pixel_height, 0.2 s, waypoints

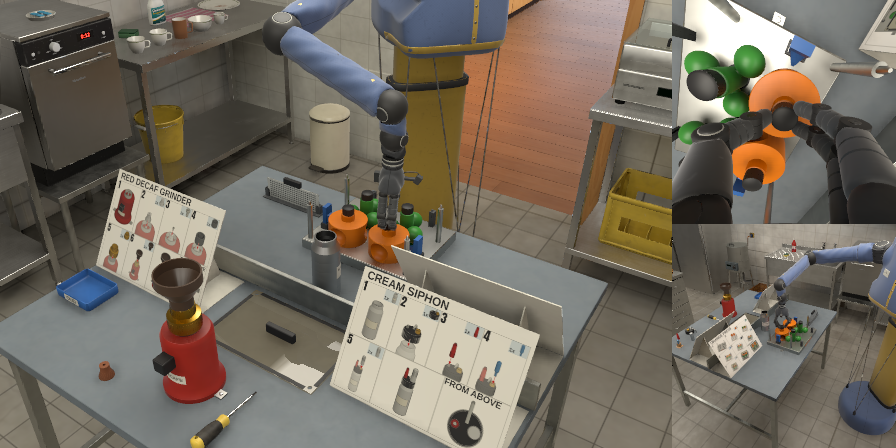R 147 1042 1649, -1 100 1, -25 0 -97, 25, tips 0 -26 176, 15 21 177, -15 22 178. Base. Camera 1192, 0 54 84, 100 1 0

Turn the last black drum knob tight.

R389219151499492500501t500498500i500501500m500502500 B500500500
